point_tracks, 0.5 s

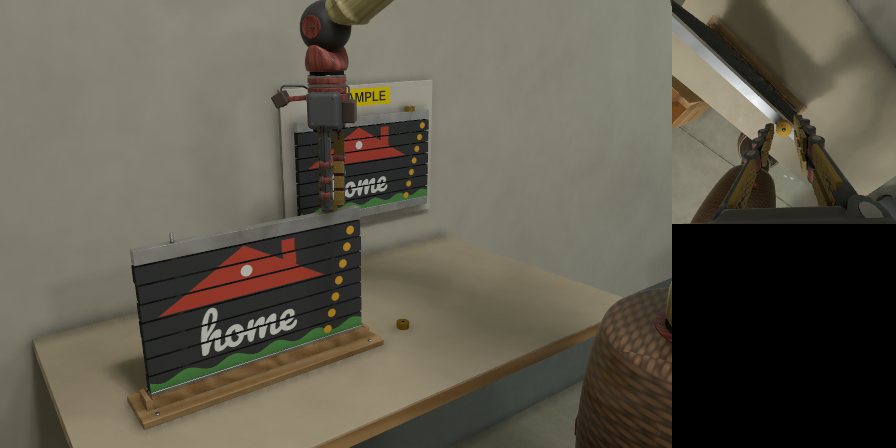R -11 -47 1025, 2 96 29, 17 -29 94, 32. Base. Camera 538, -2 -96 -29
0: (327.1, 125.6, 0.991)
1: (326.1, 199.4, 1.001)
2: (331.5, 192.0, 1.050)
base: (0.000, 0.000, 0.000)

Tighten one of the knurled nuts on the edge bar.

0: (326.8, 126.1, 0.991)
1: (341.2, 198.0, 1.011)
2: (316.4, 194.3, 1.039)
